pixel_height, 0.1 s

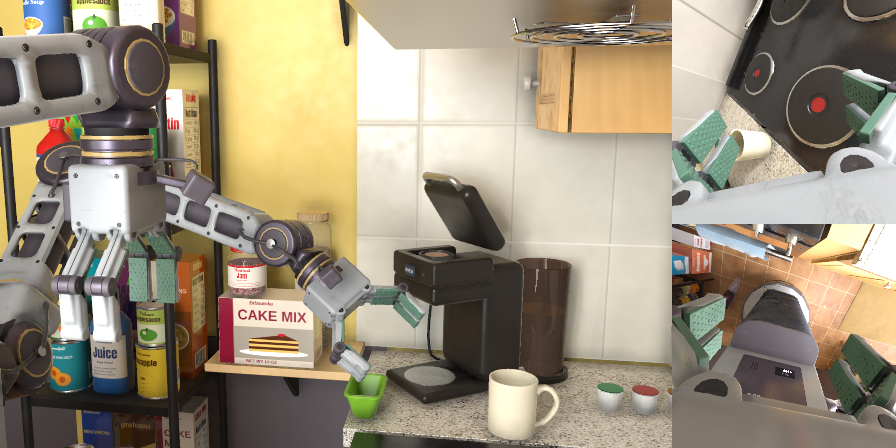R -198 192 621, 0 100 0, -17 0 -98, 112. L 84 335 949, 71 59 -37, -68 47 -56, 112. Camera 532, 0 16 99, 100 0 0

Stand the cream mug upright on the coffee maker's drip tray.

R125318340500500500500 L409354179487485498500
